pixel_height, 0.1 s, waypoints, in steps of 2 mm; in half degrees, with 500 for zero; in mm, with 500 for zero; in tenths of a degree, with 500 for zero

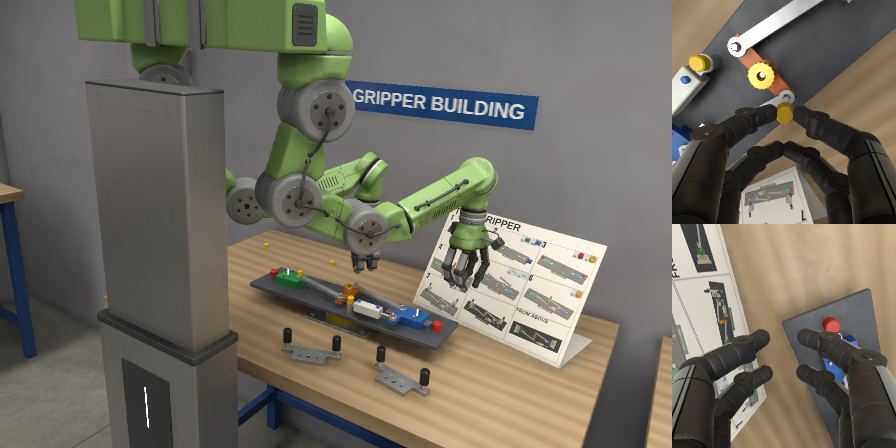R 324 524 1169, 0 100 1, -80 0 -59, 23, tips 19 -19 147, 18 19 147, -18 19 147, -18 -19 146. L 95 548 1298, 0 100 1, -22 -1 98, 11, tips 18 14 147, 18 -13 147, -18 -6 146, -18 6 146. Base. Camera 1534, 1 32 95, 100 -4 0

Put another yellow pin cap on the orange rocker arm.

R462280505500498500501t500500500i500500500m500499499r500500500 L363265492499501500489t500492497i500512495m500508497r500492497 B500500500
